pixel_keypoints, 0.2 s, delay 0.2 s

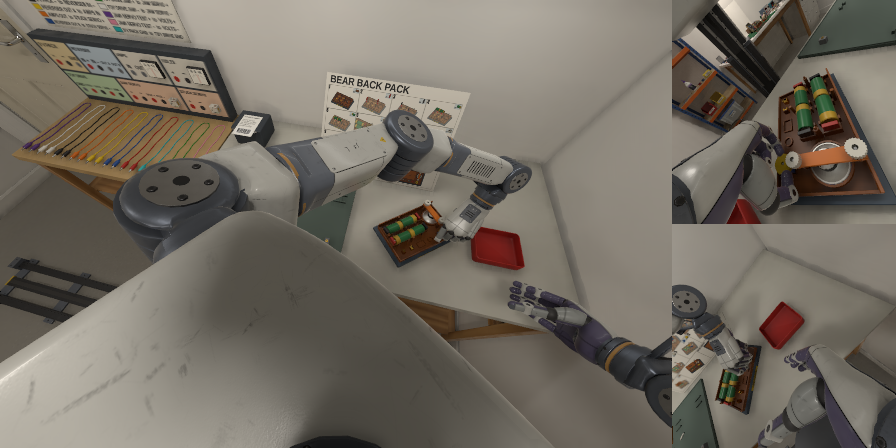R 381 151 471, -74 -26 62, 66 -10 75, 96, tips 15 -12 123, 21 106 124, 4 106 125, -13 107 122, -28 104 102. L 323 30 676, 0 47 88, 70 -63 34, 12, tips 18 -28 107, 18 -65 108, 6 -45 63, -10 -43 57, -22 -42 51. Base. Head 47 60. Camera 631, 0 -49 -87

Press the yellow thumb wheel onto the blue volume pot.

R762652501t500500500i500500500r500500500l500500500 L623487519605513513601520519t500485493i502515492m500500500r500500499l501501501 B500500500
